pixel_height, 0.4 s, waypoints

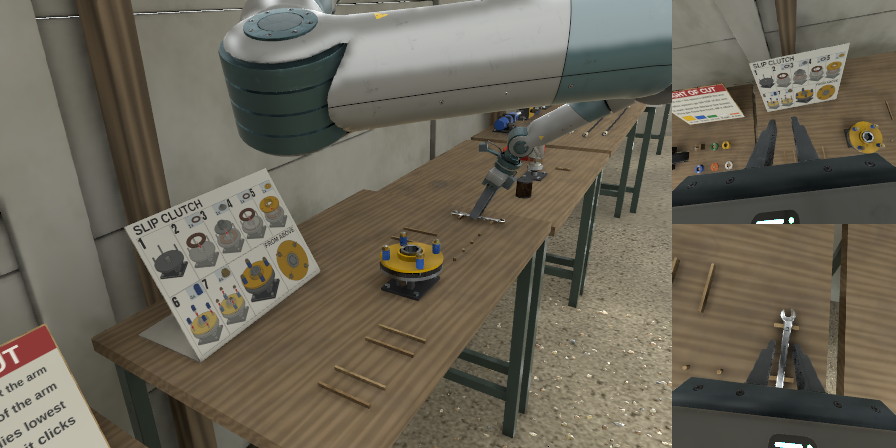R 407 601 1461, -35 90 26, 59 0 81, 33. L -111 161 821, -39 88 27, 58 0 82, 28. Base. Camera 628, -2 39 92, 100 5 0

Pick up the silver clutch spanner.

R476214017500500500500 L273121466500500500500 B500500500
